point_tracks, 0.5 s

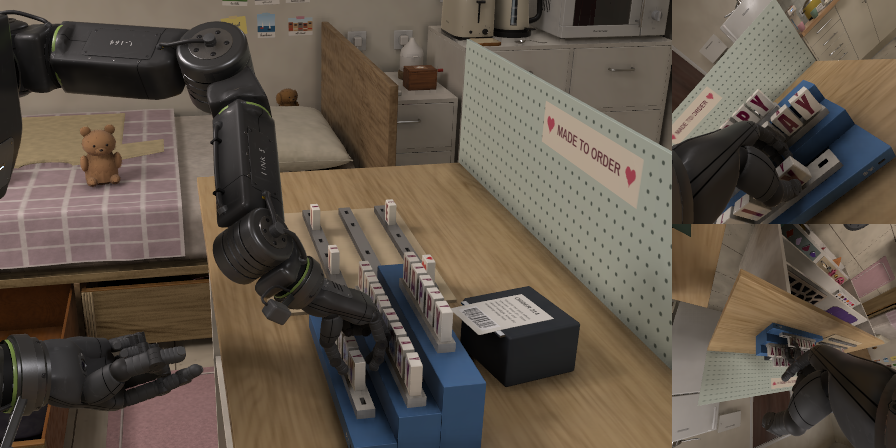R -134 122 753, 96 -28 2, 9 39 92, 29, tips 12 11 104, 12 68 105, 5 37 62, -9 34 56, -18 33 50. L 27 168 1052, 13 90 42, -97 21 -14, 23, tips 13 -21 104, 19 -57 105, 5 -56 105, -9 -35 51, -18 -34 47. Base. Camera 627, 1 -92 -38
0: (46.3, 402.6, 0.750)
1: (173.3, 356.8, 0.730)
2: (187.5, 370.4, 0.775)
3: (0.012, 0.011, 0.104)
4: (0.012, 0.068, 0.105)
5: (0.005, 0.037, 0.062)
6: (-0.009, 0.034, 0.056)
7: (-0.018, 0.033, 0.050)
10: (344.2, 274.9, 1.002)
11: (339.7, 365.6, 1.049)
12: (374.0, 357.4, 1.055)
13: (0.013, -0.021, 0.104)
14: (0.019, -0.057, 0.105)
15: (0.005, -0.056, 0.105)
16: (-0.009, -0.035, 0.051)
17: (-0.018, -0.034, 0.047)
base: (0.000, 0.000, 0.000)

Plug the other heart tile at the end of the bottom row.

0: (46.7, 402.7, 0.750)
1: (173.6, 357.0, 0.730)
2: (187.8, 370.6, 0.775)
4: (0.013, 0.068, 0.105)
6: (-0.009, 0.034, 0.055)
10: (328.3, 230.9, 1.032)
11: (318.8, 322.4, 1.078)
12: (363.8, 312.0, 1.086)
13: (0.013, -0.016, 0.104)
14: (0.019, -0.064, 0.106)
15: (0.005, -0.065, 0.105)
16: (-0.008, -0.034, 0.055)
17: (-0.018, -0.033, 0.049)
